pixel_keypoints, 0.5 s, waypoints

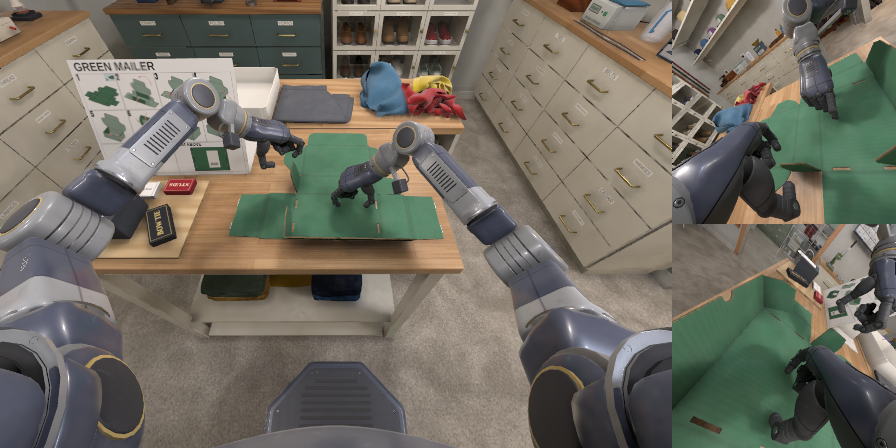R 45 -52 691, -1 58 82, -100 -6 3, 40, tips 12 10 118, 15 86 121, 6 44 74, -10 40 66, -21 39 59. L -135 -161 660, 11 53 84, -89 43 -16, 30, tips 16 -16 107, 16 -78 108, 7 -44 74, -10 -40 66, -21 -39 60. Base. Head 0 54. Camera 542, 0 -59 -81

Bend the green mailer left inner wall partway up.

R518427515528475511503473513t499495501i500509501m500499500r500500499l500500500 L387378489399440490420427492t500500500i500500500m500500500r500500500l500500500 B500500500 E499500
